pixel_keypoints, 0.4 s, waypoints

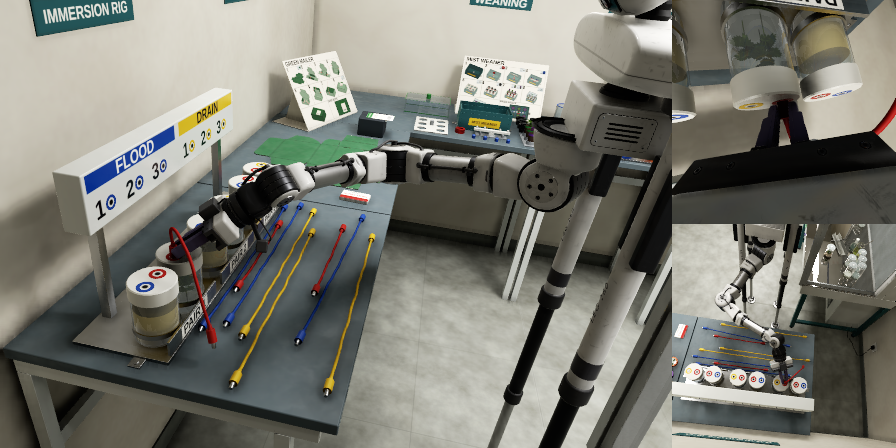R -299 46 942, -85 53 9, 21 48 -85, 14. Camera 668, 8 -87 -48

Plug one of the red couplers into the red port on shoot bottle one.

R395483498345529493344537505
